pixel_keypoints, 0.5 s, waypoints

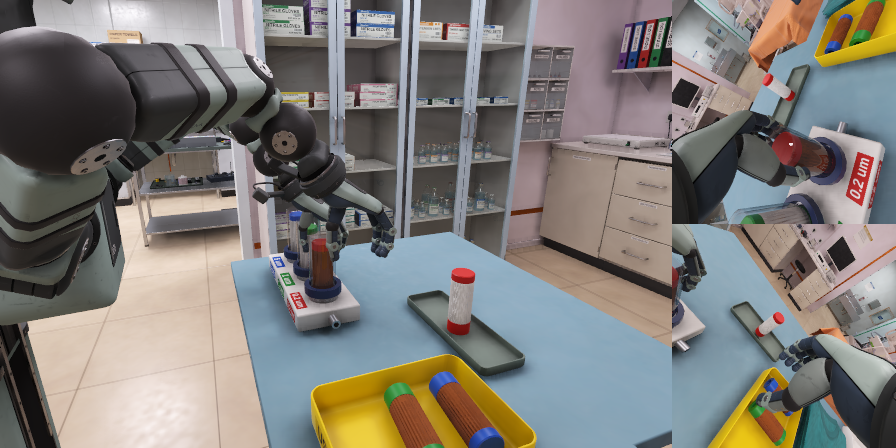R 30 39 582, 2 95 31, 93 -13 34, 53, tips 13 6 105, 17 72 105, 3 72 106, -10 73 102. L -29 48 791, 1 95 31, -99 -4 15, 49, tips 13 -9 105, 18 -71 105, 3 -71 105, -10 -66 102. Base. Camera 438, -1 -95 -31

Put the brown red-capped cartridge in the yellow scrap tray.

R519417500494543499542532501t500500500i500500500m500500500r500500500 L483439495471526494497527496t502470493i500519497m500511498r500502500 B500500500
